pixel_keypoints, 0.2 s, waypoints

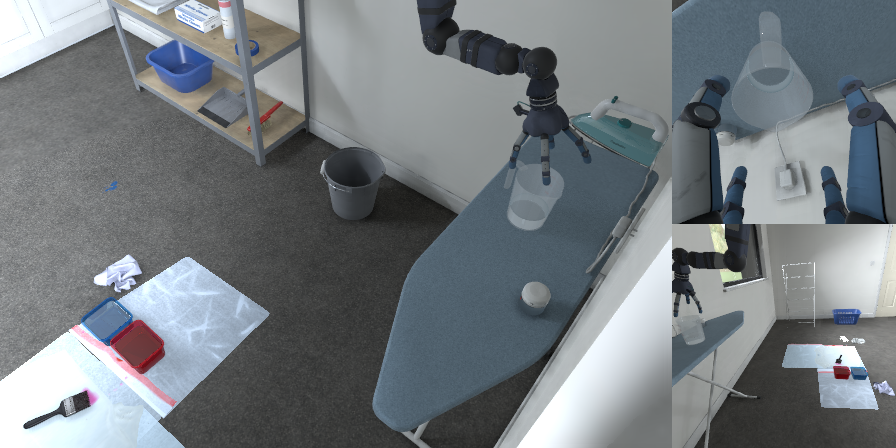R 526 -155 1331, 29 81 52, 89 -3 -45, 150, tips 0 -86 147, 86 0 147, 0 86 147, -86 0 147. Base. Camera 1994, -1 -65 -76

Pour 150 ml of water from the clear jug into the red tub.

R706339500675409500748401500t500500500i500500500m500500500r500500500
